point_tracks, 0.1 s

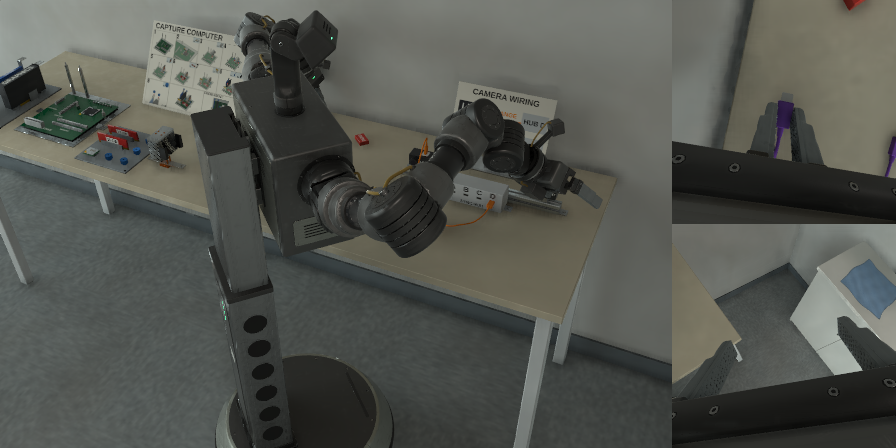R 451 -54 1443, 74 40 54, 51 20 -84, 110. L -51 -405 2583, 41 80 43, -44 59 -68, 16. Base. Camera 1366, -4 -78 -63
0: (532.3, 167.3, 1.378)
1: (544.3, 189.7, 1.497)
2: (596.5, 200.8, 1.388)
10: (305.5, 74.3, 2.531)
11: (318.0, 107.8, 2.571)
12: (322.6, 102.9, 2.595)
base: (0.000, 0.000, 0.000)

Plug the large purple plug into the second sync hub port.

0: (532.1, 167.5, 1.377)
1: (544.1, 189.8, 1.497)
2: (596.3, 200.9, 1.388)
10: (308.1, 72.7, 2.481)
11: (322.3, 105.5, 2.529)
12: (324.5, 102.6, 2.543)
